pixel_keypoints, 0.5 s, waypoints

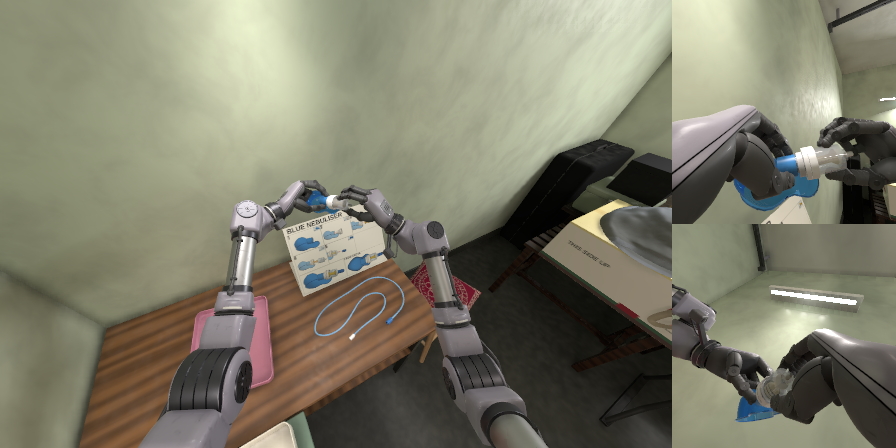R 23 -59 641, -85 -17 49, -21 -76 -62, 26, tips 14 26 124, 22 69 125, 5 66 125, -12 43 56, -28 40 51. L -38 -75 666, 83 10 54, -7 99 -8, 20, tips 9 -25 124, 21 -58 124, 5 -63 124, -12 -44 55, -28 -40 51. Base. Head -13 44. Camera 866, 0 -72 -70

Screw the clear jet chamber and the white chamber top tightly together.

R546477502505476478507461523t507541481i498477492m500480490r500500500l500499500 L448454501487467502487454498t509458481i499514494m500522487r500501501l500501501 B500500500 E500500
